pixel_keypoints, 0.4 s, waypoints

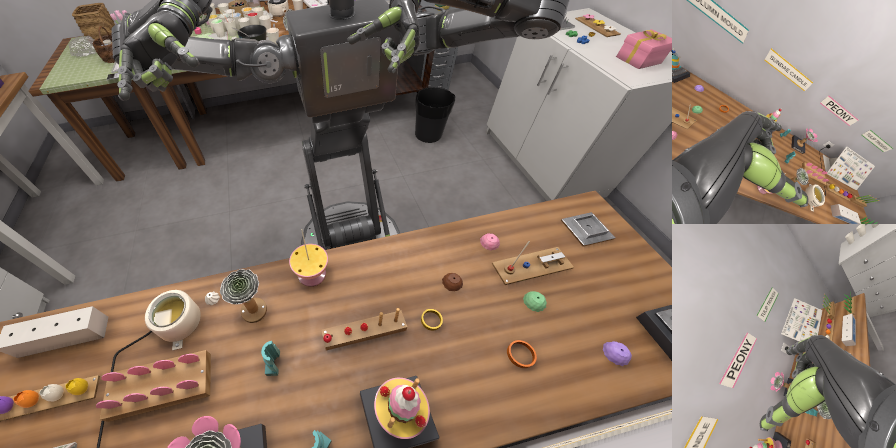R -280 -231 525, 44 81 -39, -89 46 -4, 72, tips 15 -12 123, 16 105 124, 6 44 74, -10 40 66, -21 39 60. L 72 -330 643, -75 65 -4, -61 -68 41, 72, tips 15 12 123, 16 -105 124, 6 -43 75, -10 -40 67, -21 -39 60. Base. Camera 820, -6 -62 -79

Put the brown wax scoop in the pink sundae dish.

R309213496351261496301298496t500500500i500500500m500500500r500500500l500500500 L585187499525229497554261501t500500500i500500500m500500500r500500500l500500500
